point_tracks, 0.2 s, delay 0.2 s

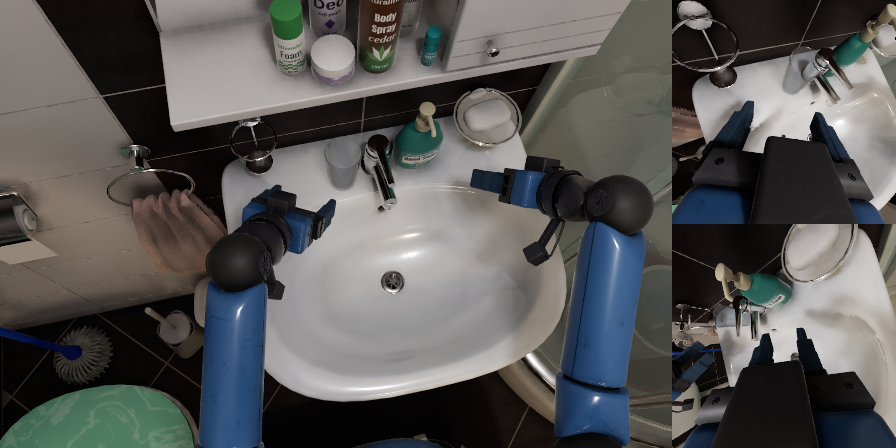R 241 -68 861, -46 -21 87, 88 6 48, 36. L -53 -34 869, 30 -37 88, 94 26 -21, 82. Camera 916, 0 -36 -93
0: (549.6, 191.6, 0.757)
1: (475.4, 177.9, 0.848)
2: (501.8, 181.2, 0.874)
10: (271.2, 230.3, 0.763)
11: (331.8, 209.6, 0.859)
12: (271.8, 193.4, 0.880)

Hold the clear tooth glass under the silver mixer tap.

0: (549.5, 191.7, 0.758)
1: (475.3, 178.1, 0.848)
2: (501.8, 181.4, 0.875)
10: (278.7, 221.3, 0.787)
11: (344.8, 194.7, 0.865)
12: (288.6, 169.1, 0.886)
